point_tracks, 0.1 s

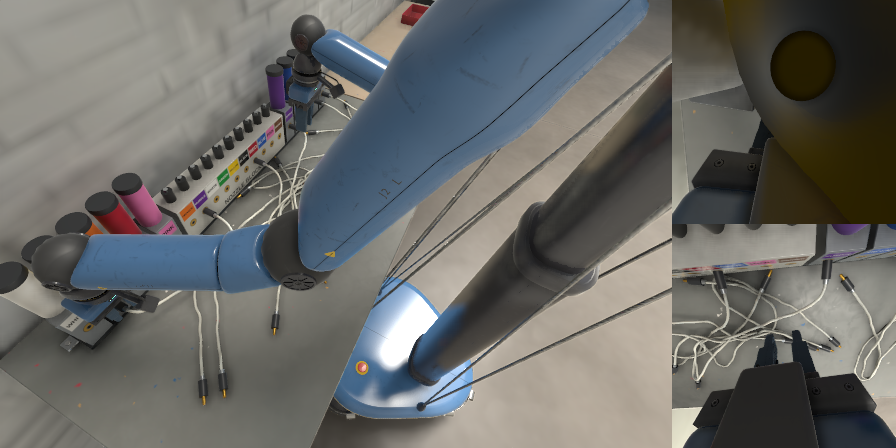R -87 -274 844, -12 57 81, 35 -74 57, 24. L -418 161 605, -26 50 83, 44 -70 56, 24. Base. Camera 1507, 5 -60 -80
0: (305.1, 80.3, 0.746)
1: (299.7, 126.6, 0.831)
2: (306.3, 117.6, 0.856)
10: (97.1, 285.6, 0.505)
11: (129.2, 296.5, 0.617)
12: (110.3, 315.8, 0.592)
base: (0.000, 0.000, 0.000)

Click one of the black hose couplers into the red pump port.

0: (304.9, 80.4, 0.747)
1: (299.6, 126.7, 0.831)
2: (306.2, 117.6, 0.857)
10: (97.0, 285.0, 0.506)
11: (130.3, 295.1, 0.619)
12: (109.2, 316.6, 0.591)
